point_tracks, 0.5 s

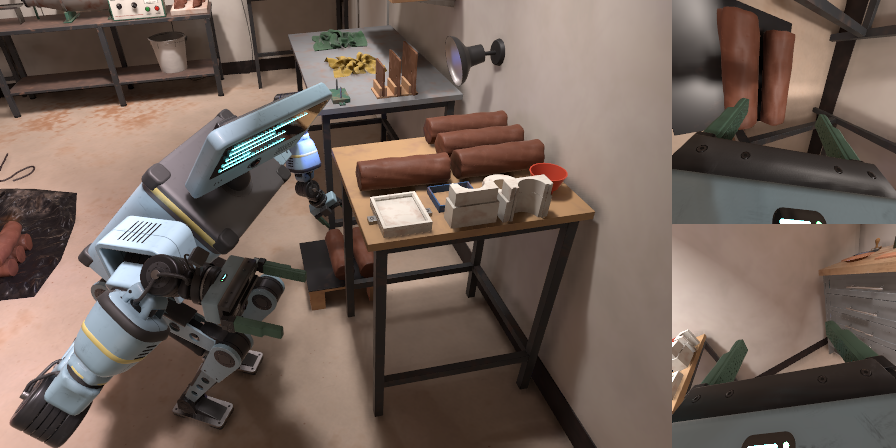R -77 124 782, 97 18 -17, -25 61 -75, 110. L 7 -23 1970, 55 53 64, 82 -49 -30, 94. Base. Camera 1507, -4 -81 -59
0: (217.0, 285.7, 0.803)
1: (299.1, 272.6, 0.831)
2: (273.0, 332.5, 0.733)
10: (319.7, 200.6, 1.893)
11: (348.6, 210.2, 1.954)
12: (325.3, 224.3, 1.987)
base: (0.000, 0.000, 0.000)

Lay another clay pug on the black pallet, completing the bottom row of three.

0: (216.8, 285.7, 0.802)
1: (299.0, 272.5, 0.831)
2: (272.8, 332.5, 0.733)
10: (332.5, 165.4, 1.831)
11: (364.1, 179.8, 1.859)
12: (340.7, 193.6, 1.912)
